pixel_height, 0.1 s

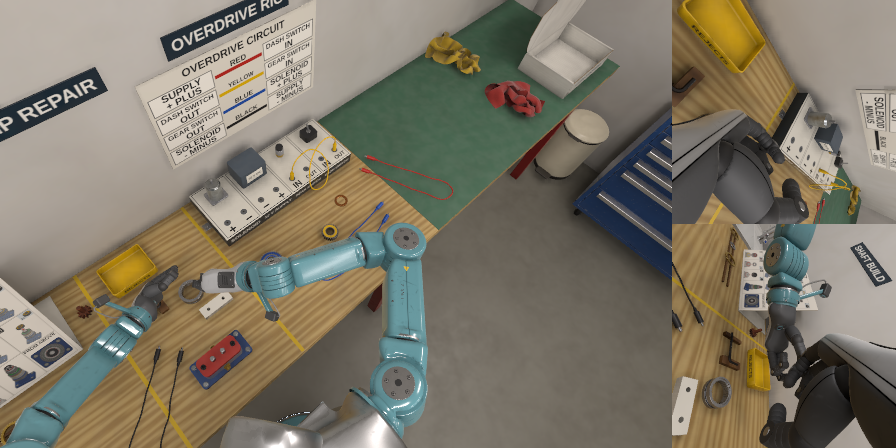R -210 931 340, -25 89 39, -97 -20 -15, 13, tips 17 27 106, 17 66 108, 6 44 74. L -310 943 377, 67 -16 73, 32 -82 -47, 13, tips 18 -28 107, 17 -67 108, 6 -44 74. Base. Camera 1141, 7 88 48, 100 -8 0

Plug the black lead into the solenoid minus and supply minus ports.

R217280211500500500499t500500500i500500500m500500500 L168264180474467448499t500501500i500500500m500500500 B500500500
